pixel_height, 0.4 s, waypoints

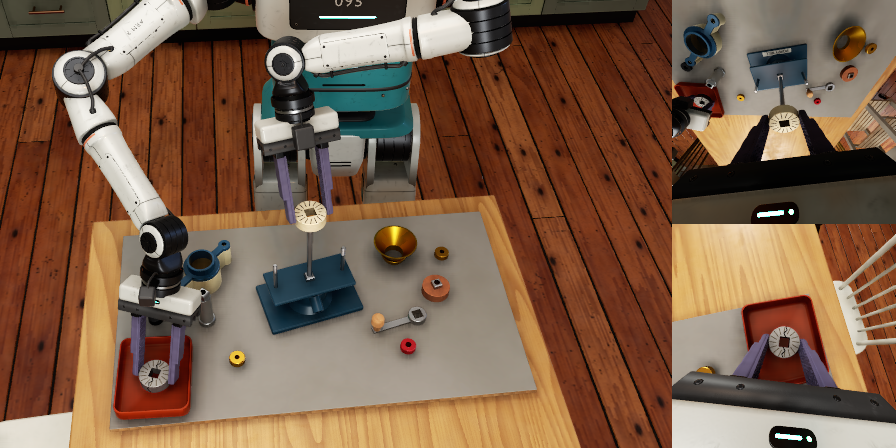R -275 1220 723, -11 90 -42, -97 0 25, 54. L -14 994 904, 15 90 -41, 94 0 34, 54. Base. Camera 1254, 2 75 66, 100 -3 0

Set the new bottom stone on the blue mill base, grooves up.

R155370033500500500511 L309213251500500500490 B500500500
